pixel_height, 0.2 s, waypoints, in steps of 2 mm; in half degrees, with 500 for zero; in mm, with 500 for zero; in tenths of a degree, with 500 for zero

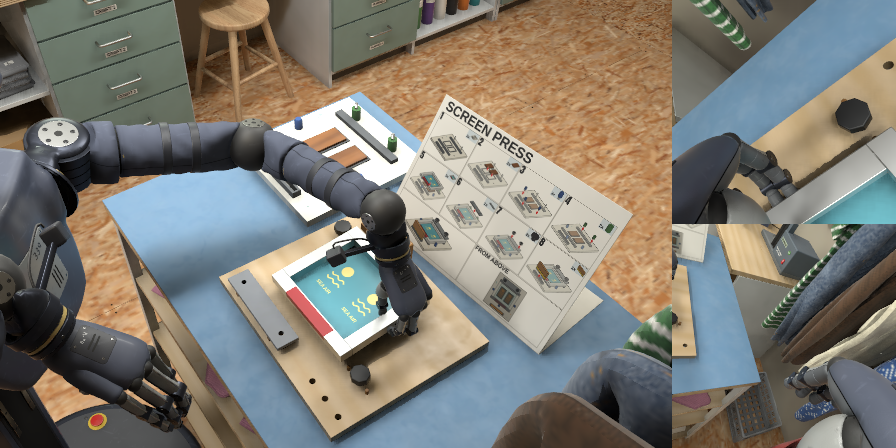R -235 735 424, 0 100 0, 99 0 -15, 96, tips 15 -12 123, 21 106 124, 4 106 125, -13 107 122, -28 104 102. L 98 1011 731, -13 97 19, -56 -23 80, 20, tips 16 -28 125, 23 -63 125, 6 -63 125, -9 -40 59, -21 -39 53. Base. Camera 1933, 0 72 69, 100 0 0

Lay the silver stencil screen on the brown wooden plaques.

R132392600500500500500t500500500 L384295481500500500485t503466485i498517494m499515493r499499499l500500499 B500500500
